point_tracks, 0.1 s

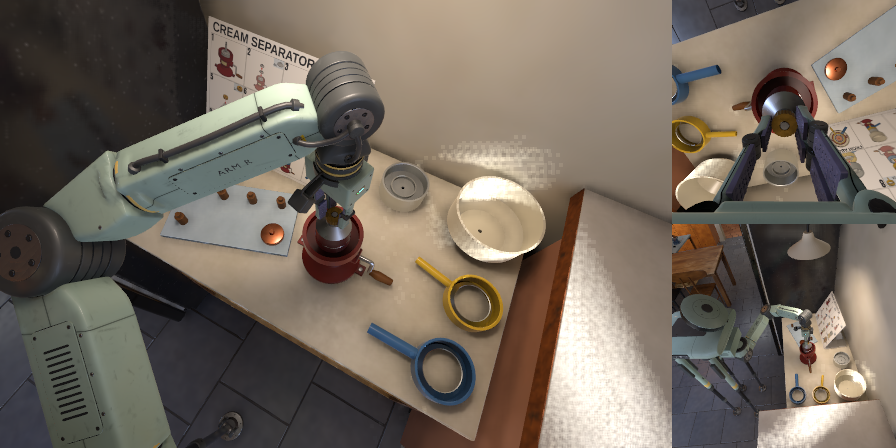R -2 -19 533, -4 44 90, -72 -63 28, 29. Base. Camera 690, 4 -44 -90
0: (337.2, 171.6, 0.425)
1: (344.2, 220.8, 0.526)
2: (324.0, 203.4, 0.540)
base: (0.000, 0.000, 0.000)

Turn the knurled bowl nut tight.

0: (337.5, 171.4, 0.425)
1: (335.9, 216.7, 0.529)
2: (332.3, 207.1, 0.537)
